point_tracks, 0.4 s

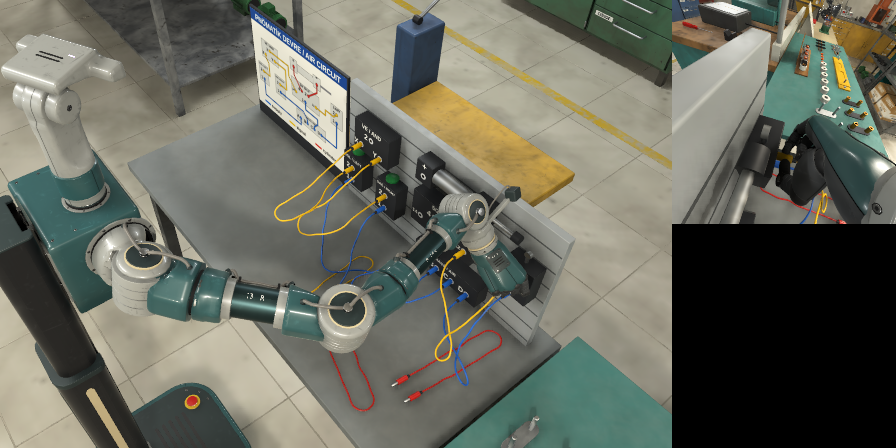R 362 123 1309, 28 43 86, 52 68 -51, 0, tips 15 36 106, 18 56 108, 7 46 63, -10 44 56, -22 42 51. Base. Camera 1277, 0 -67 -74
0: (507.1, 260.6, 1.206)
1: (506.7, 279.1, 1.314)
2: (513.2, 286.2, 1.303)
3: (0.015, 0.036, 0.106)
4: (0.018, 0.056, 0.108)
5: (0.007, 0.046, 0.063)
6: (-0.010, 0.044, 0.056)
7: (-0.022, 0.042, 0.051)
base: (0.000, 0.000, 0.000)

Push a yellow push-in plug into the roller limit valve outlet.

0: (506.4, 260.1, 1.202)
1: (505.0, 278.0, 1.311)
2: (513.0, 287.0, 1.298)
3: (0.016, 0.032, 0.107)
4: (0.018, 0.060, 0.108)
base: (0.000, 0.000, 0.001)
